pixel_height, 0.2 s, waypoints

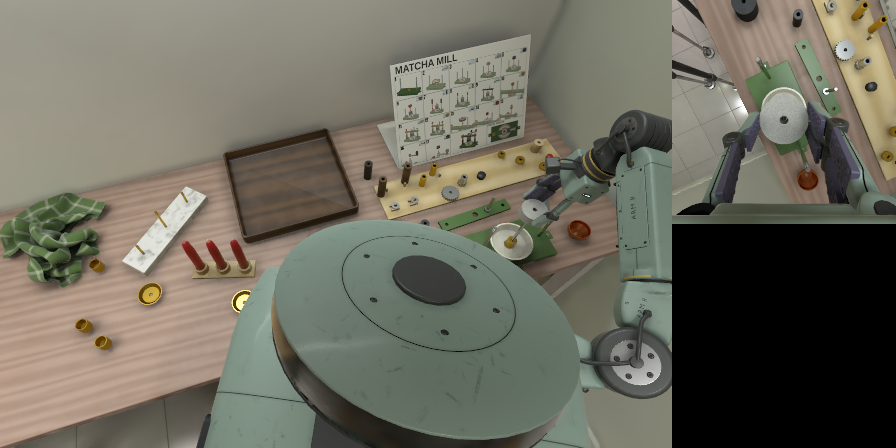R 424 756 479, -29 96 3, 12 0 99, 52. Base. Camera 941, -1 86 51, 100 1 0

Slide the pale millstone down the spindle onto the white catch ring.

R537208181500500500496 B500500500
